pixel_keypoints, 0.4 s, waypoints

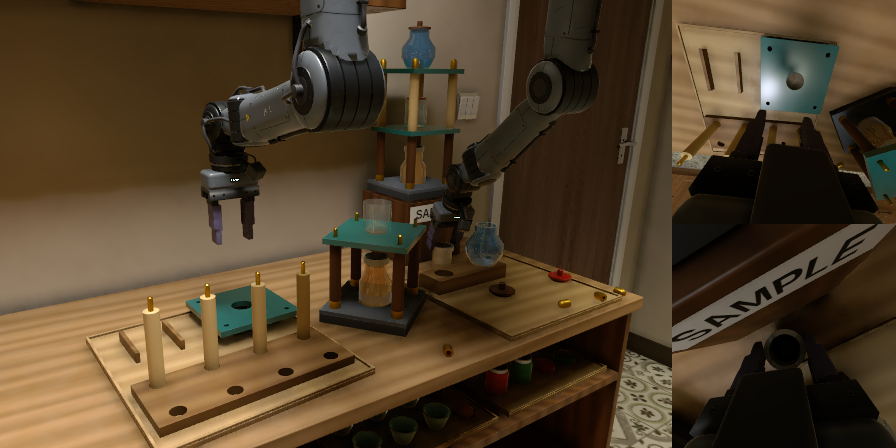R 279 49 1415, -12 76 64, 96 -7 26, 57. L -194 19 1014, 0 96 27, 85 -14 50, 50. Base. Camera 1292, 1 -96 -27

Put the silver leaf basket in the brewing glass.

R606414409577479402599474417 L393419500 B500500500
